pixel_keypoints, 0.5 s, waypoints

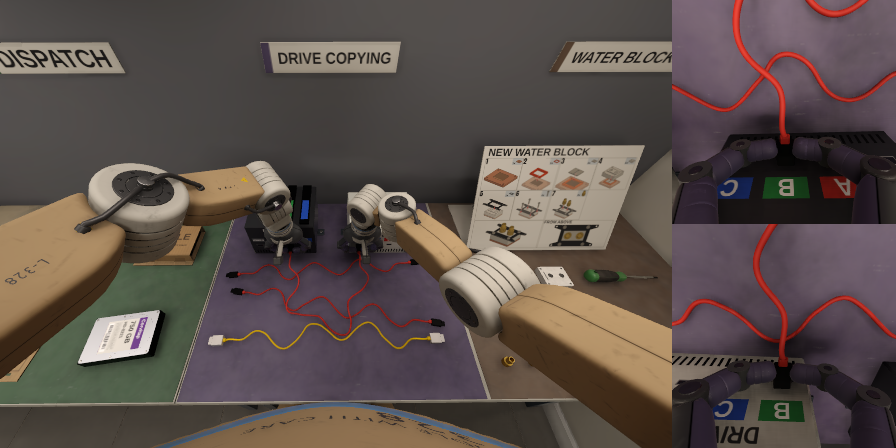R 63 77 746, -1 49 87, -100 1 -2, 10, tips 0 -14 130, 0 13 130. L -127 78 746, 3 49 87, -100 2 2, 10, tips 0 14 129, 0 -12 130. Base. Head 0 50. Camera 659, 0 -64 -77

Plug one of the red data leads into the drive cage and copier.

R526508500528538501515538500t500498500i500502500 L445511498448539499461538499t500502500i500498500 B500500500
